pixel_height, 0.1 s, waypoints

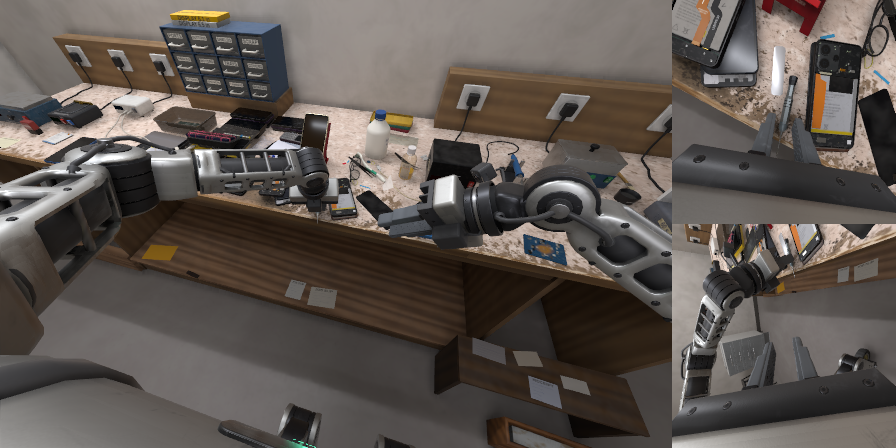R 91 314 274, -73 60 33, 64 77 0, 25. L -52 481 491, -1 91 42, 100 0 3, 24. Camera 508, 0 75 66, 100 0 0

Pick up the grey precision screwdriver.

R391225194501499499500 L316207017500500500500
